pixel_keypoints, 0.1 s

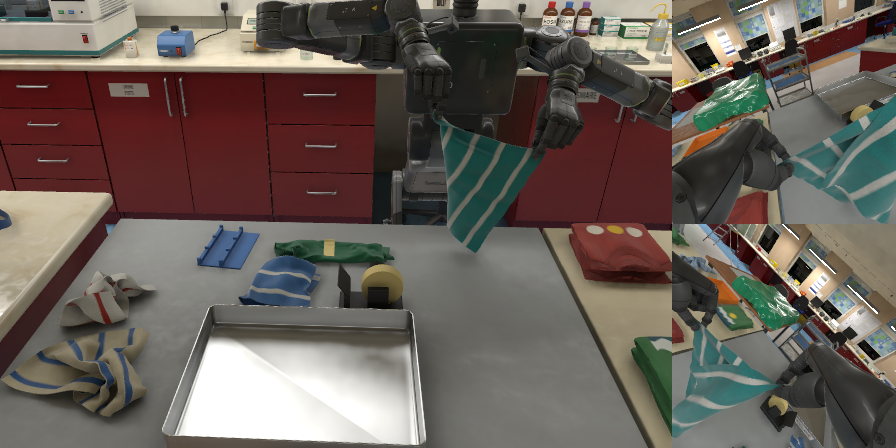R 200 -224 1137, 6 96 26, 32 23 -92, 0, tips 14 42 125, 18 53 126, 7 45 63, -10 43 56, -22 42 51. L 408 -144 1161, -34 88 33, -1 -36 93, 0, tips 16 -40 124, 17 -54 125, 7 -45 63, -10 -43 56, -22 -42 51. Base. Camera 1520, 0 -86 -51

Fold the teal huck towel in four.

R600244501596337503600339503t503516494i502483493m500500500r500500500l500500500 L725300496701384497703388497t501489496i502510496m500500500r500501499l500500500 B500500500
